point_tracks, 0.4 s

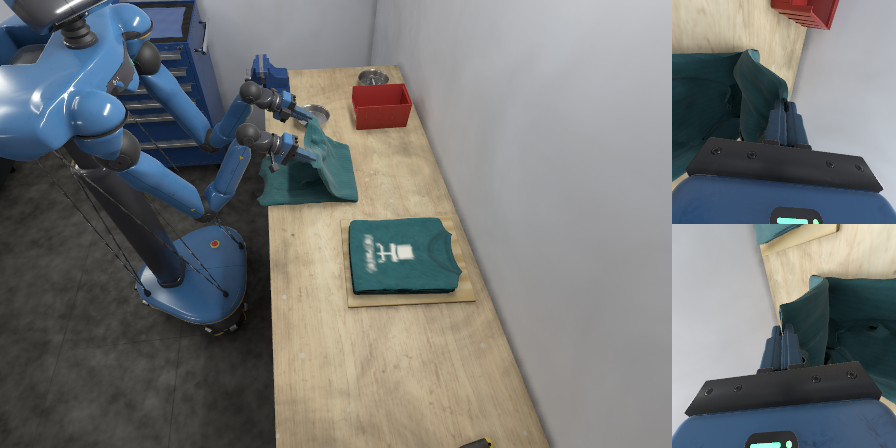R -82 -220 1264, 84 22 49, -52 54 66, 4. L -103 -395 1392, 84 23 49, 53 -54 -65, 5. Base. Camera 1991, 3 -58 -81
0: (277.8, 145.7, 1.205)
1: (312.4, 155.0, 1.256)
2: (308.9, 159.7, 1.272)
10: (277.5, 103.6, 1.333)
11: (308.8, 113.6, 1.384)
12: (305.6, 118.5, 1.400)
base: (0.000, 0.000, 0.000)

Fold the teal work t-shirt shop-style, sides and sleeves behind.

0: (280.2, 140.1, 1.188)
1: (314.7, 150.4, 1.241)
2: (311.7, 154.5, 1.254)
10: (279.5, 97.6, 1.315)
11: (310.7, 109.0, 1.369)
12: (307.9, 113.0, 1.382)
